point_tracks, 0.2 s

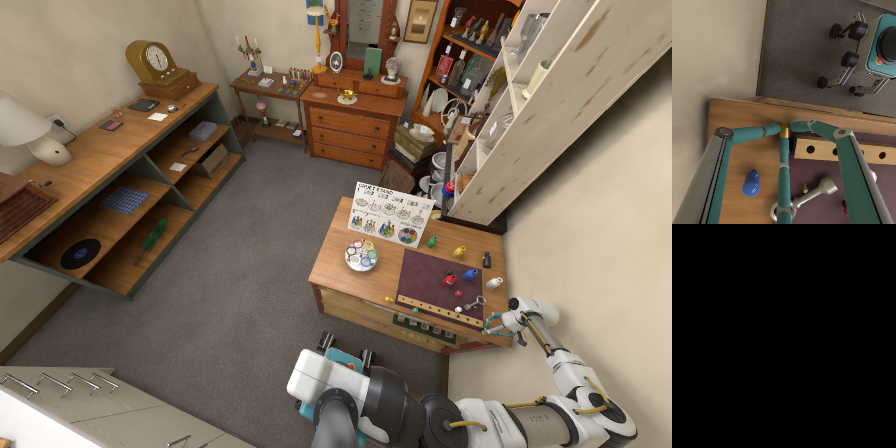R 708 498 1049, -14 59 79, -77 -57 29, 16, tips 0 -13 199, 15 9 200, -11 6 200. Base. Camera 1971, -1 -55 -83
0: (505.2, 323.1, 0.954)
1: (489.8, 332.0, 1.044)
2: (482.5, 326.6, 1.055)
3: (0.000, -0.013, 0.199)
4: (0.015, 0.009, 0.200)
5: (-0.011, 0.006, 0.200)
base: (0.000, 0.000, 0.000)

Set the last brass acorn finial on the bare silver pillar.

0: (504.9, 323.3, 0.956)
1: (489.2, 331.9, 1.047)
2: (482.7, 327.1, 1.056)
4: (0.011, 0.006, 0.199)
5: (-0.010, 0.005, 0.199)
